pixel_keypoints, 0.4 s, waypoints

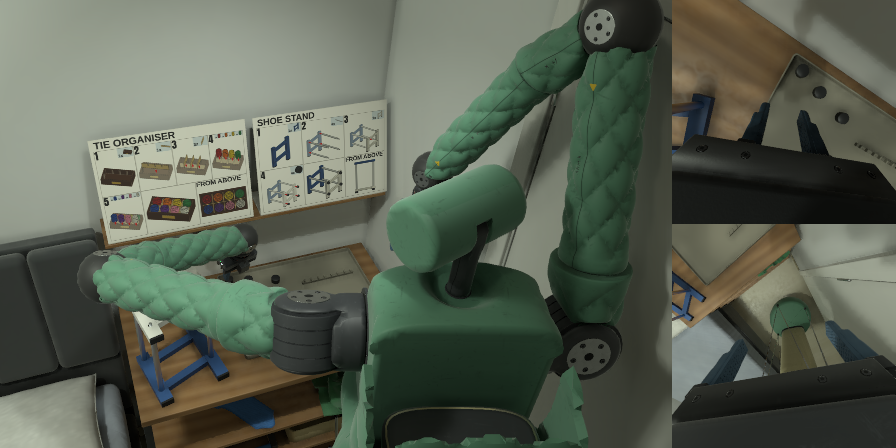R 192 49 1527, -6 77 64, 100 3 7, 110. L -321 152 2042, -26 53 81, 77 -38 50, 40. Base. Camera 1579, 7 -77 -64

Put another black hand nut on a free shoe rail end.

R589469499 L401553565402570562386580563 B500500500
